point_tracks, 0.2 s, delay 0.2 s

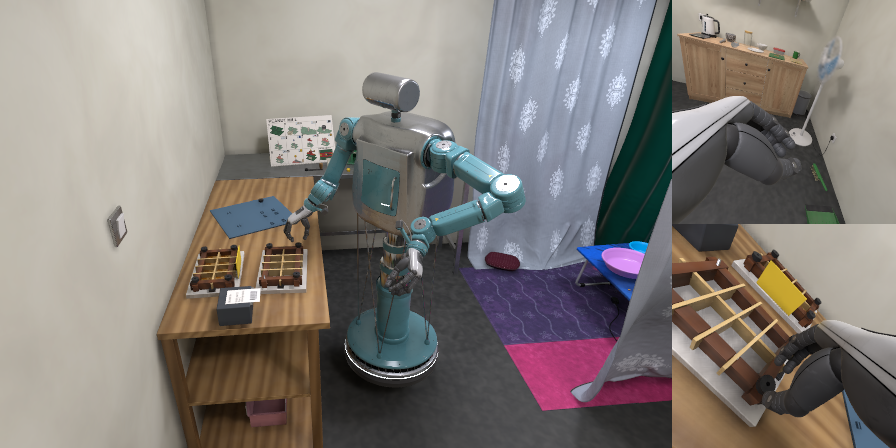R -156 56 1880, 1 88 47, -99 8 -13, 36, tips 15 21 124, 24 72 125, 6 72 125. L 164 186 1353, -75 66 -1, -39 -43 81, 13, tips 15 -33 124, 21 -61 125, 4 -61 125. Base. Camera 1020, -1 -88 -47
0: (295.7, 210.5, 1.824)
1: (304.0, 236.0, 1.883)
2: (290.4, 237.2, 1.876)
3: (0.015, 0.021, 0.124)
4: (0.024, 0.072, 0.125)
5: (0.006, 0.072, 0.125)
10: (420.3, 258.8, 1.355)
11: (387.4, 282.6, 1.367)
12: (392.9, 288.6, 1.340)
13: (0.015, -0.033, 0.124)
14: (0.021, -0.061, 0.125)
15: (0.004, -0.061, 0.125)
base: (0.000, 0.000, 0.000)

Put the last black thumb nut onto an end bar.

0: (295.6, 208.3, 1.819)
1: (303.9, 233.9, 1.878)
2: (290.4, 235.1, 1.871)
4: (0.024, 0.073, 0.125)
5: (0.006, 0.073, 0.125)
10: (420.3, 258.8, 1.355)
11: (387.4, 282.6, 1.367)
12: (392.8, 288.6, 1.340)
15: (0.004, -0.060, 0.125)
